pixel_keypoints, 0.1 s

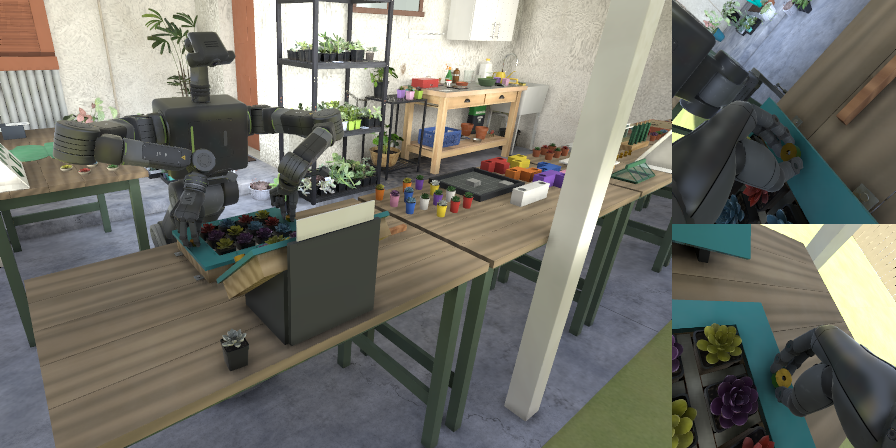R -395 46 1209, -3 91 41, -17 40 -90, 12, tips 8 33 123, 26 56 125, 5 63 125, -10 42 56, -22 42 51. L -152 -25 1381, -4 91 41, 38 40 -83, 13, tips 22 -32 124, 23 -63 126, 5 -57 124, -10 -43 56, -22 -42 51. Base. Camera 627, 3 -91 -41

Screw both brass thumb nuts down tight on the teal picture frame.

R354462498360519495357525501t499499500r500500500l501500500 L453432500454487504452483496t501501500r500500500l500500500 B500500500
